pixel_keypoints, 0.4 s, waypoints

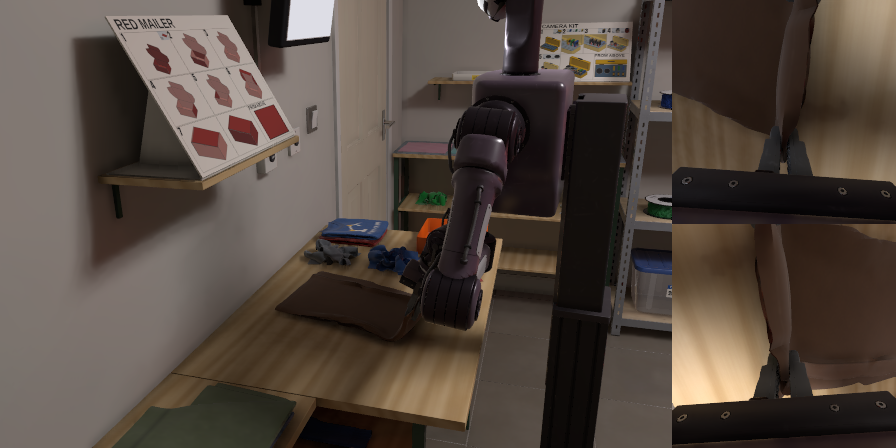R 238 167 1563, -34 86 38, -84 -46 28, 10. L 179 208 1442, -28 82 50, 87 44 -23, 7. Base. Camera 1512, -2 -95 -32

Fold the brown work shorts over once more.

R596513504578575506571567504 L577546505560607506553601504 B500500500
